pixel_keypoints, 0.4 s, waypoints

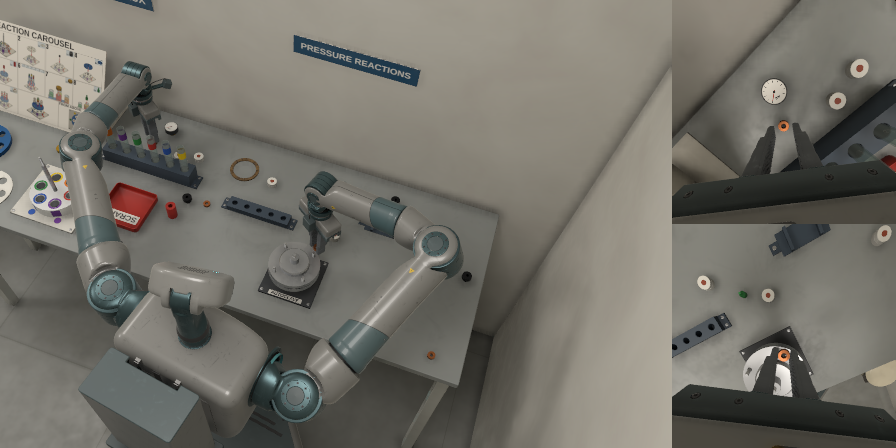R -52 61 1770, -7 56 82, 58 69 -42, 21. L -600 -290 2068, -6 56 83, 59 69 -42, 32. Base. Camera 1623, 6 -56 -83

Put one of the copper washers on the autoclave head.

R480499499474528498481541500 L310327500 B500500500
